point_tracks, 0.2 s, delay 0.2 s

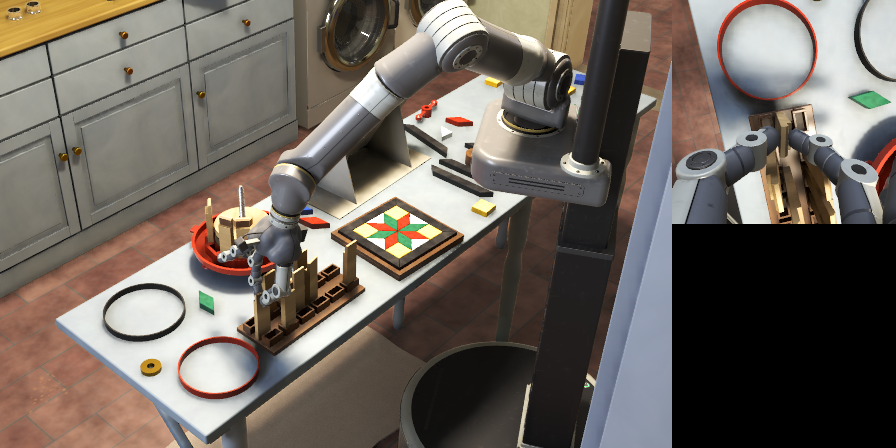R -150 139 1916, -27 83 50, -56 -55 62, 6, tips 0 -16 176, 30 120 161, 0 13 178, -30 121 160. Base. Camera 2147, 1 -81 -58
0: (275.4, 243.1, 1.856)
1: (265.1, 294.7, 1.908)
2: (258.4, 287.1, 1.924)
3: (0.000, -0.016, 0.176)
4: (0.030, 0.120, 0.161)
5: (0.000, 0.013, 0.178)
6: (-0.030, 0.121, 0.160)
base: (0.000, 0.000, 0.000)

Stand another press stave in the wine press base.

0: (275.2, 238.2, 1.849)
1: (264.0, 289.2, 1.902)
2: (258.9, 283.4, 1.915)
3: (0.000, -0.002, 0.170)
4: (0.030, 0.118, 0.163)
5: (0.000, -0.008, 0.168)
6: (-0.030, 0.118, 0.163)
